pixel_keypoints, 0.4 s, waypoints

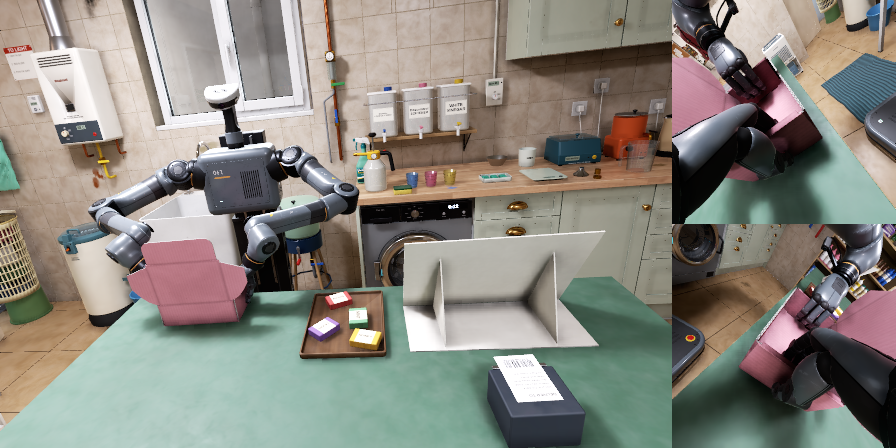R -498 241 1164, 11 94 34, 99 -8 -8, 22, tips 17 30 123, 25 68 124, 6 69 124, -14 68 121. L -282 234 1154, 14 93 35, 99 -12 -6, 3, tips 17 -39 122, 25 -58 124, 6 -59 122, -14 -60 120. Base. Camera 614, -10 -93 -35

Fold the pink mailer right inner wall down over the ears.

R326566502336617501343615502t501509498i499494499m500497500r500498500 L400562501411613502407613502t504472486i499518492m500509495r499503499 B500500500
